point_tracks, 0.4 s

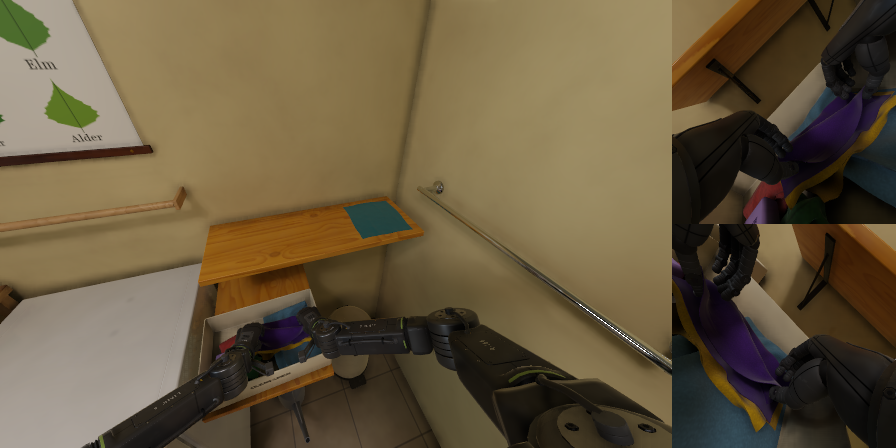R -107 338 747, -18 62 77, -54 -71 44, 15, tips 12 25 105, 18 52 105, 3 53 105, -11 52 102, -23 54 92. L -233 353 687, -3 59 81, 9 81 -58, 14, tips 13 -26 105, 18 -52 105, 4 -53 105, -10 -52 102, -23 -53 92. Base. Head -20 35. Camera 751, 0 -81 -58
0: (305.8, 313.2, 0.655)
1: (305.4, 329.1, 0.739)
2: (300.3, 319.5, 0.755)
3: (0.012, 0.025, 0.105)
4: (0.018, 0.052, 0.105)
5: (0.003, 0.053, 0.105)
6: (-0.011, 0.052, 0.102)
7: (-0.023, 0.054, 0.092)
10: (247.8, 330.3, 0.590)
11: (258.5, 344.3, 0.677)
12: (259.7, 332.1, 0.697)
13: (0.013, -0.026, 0.105)
14: (0.018, -0.052, 0.105)
15: (0.004, -0.053, 0.105)
16: (-0.010, -0.052, 0.102)
17: (-0.023, -0.053, 0.092)
base: (0.000, 0.000, 0.000)
head: (-0.350, 0.619)

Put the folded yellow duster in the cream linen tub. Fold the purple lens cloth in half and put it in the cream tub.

0: (305.1, 312.9, 0.653)
1: (306.4, 332.0, 0.731)
2: (299.9, 319.8, 0.753)
3: (0.012, 0.021, 0.104)
4: (0.018, 0.057, 0.105)
5: (0.003, 0.057, 0.105)
6: (-0.011, 0.058, 0.102)
7: (-0.023, 0.059, 0.092)
10: (248.3, 329.4, 0.589)
11: (258.4, 347.8, 0.669)
12: (260.2, 331.7, 0.697)
13: (0.013, -0.021, 0.105)
14: (0.018, -0.057, 0.105)
15: (0.004, -0.058, 0.105)
16: (-0.010, -0.057, 0.102)
17: (-0.023, -0.060, 0.092)
